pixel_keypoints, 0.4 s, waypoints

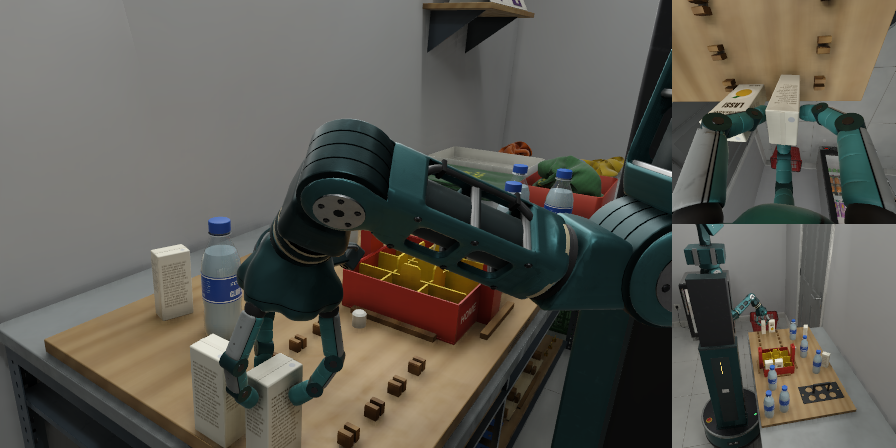R -64 155 511, -21 93 30, 35 35 -87, 37, tips 0 -27 152, 24 14 152, -23 13 153. Base. Camera 434, 3 -95 -32

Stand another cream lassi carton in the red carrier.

R457555492430706475438737515t500527488i468481481m528484483 B501500500
